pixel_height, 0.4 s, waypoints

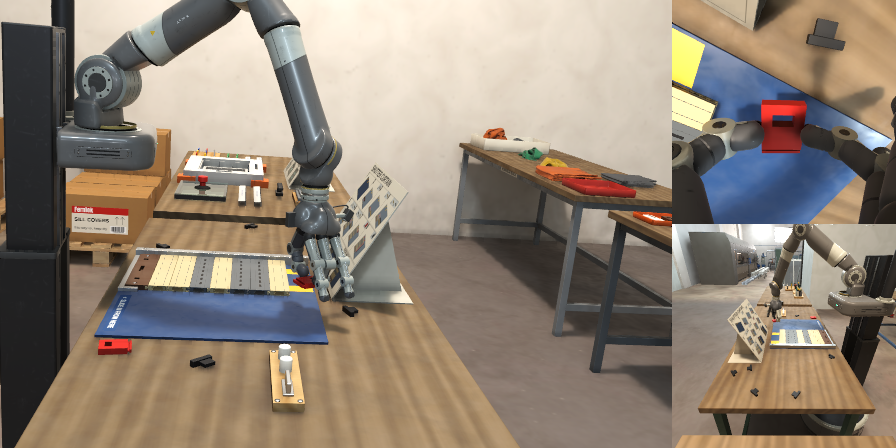R -15 475 1458, 3 100 -3, 54 -4 -84, 32, tips 0 -30 158, 30 107 171, 0 25 160, -30 106 171. Base. Camera 541, 2 23 97, 100 -9 0

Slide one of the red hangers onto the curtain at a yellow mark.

R301290028499549500485t500502499i500500500m500496499r500501499 B500500500
